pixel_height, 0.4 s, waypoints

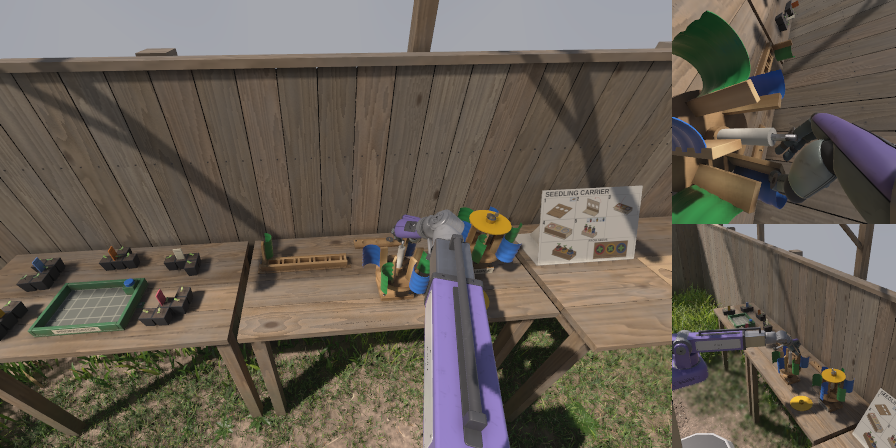R 237 662 734, 25 82 52, -91 1 42, 23, tips 15 29 122, 24 66 123, 7 67 123, -8 31 78, -18 32 70. Base. Camera 875, 0 63 78, 100 0 0

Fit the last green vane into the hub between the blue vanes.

R396229249497493501500t500500500i500500500m500500500r500500500l500500500 B500500500
